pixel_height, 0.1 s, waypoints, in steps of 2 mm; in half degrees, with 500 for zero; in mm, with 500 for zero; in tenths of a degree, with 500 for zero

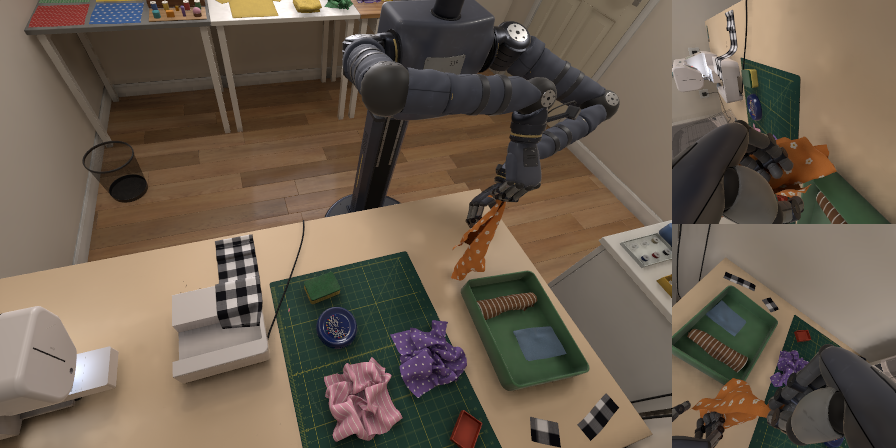R 452 565 521, -4 99 14, 16 14 -98, 0, tips 16 36 125, 22 50 125, 3 48 125, -12 47 122, -28 49 109. L 504 773 564, 17 67 -72, 98 -22 2, 28, tips 15 -25 124, 21 -68 125, 4 -68 125, -12 -69 122, -28 -71 109. Base. Camera 1677, 6 81 58, 100 -8 0

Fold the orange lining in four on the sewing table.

R506192556500500500501t503531486i497483493m502493496r500501500l500500500 L484232448500499501499t500500499i500500500m500499500r500500500l500499500 B500500500
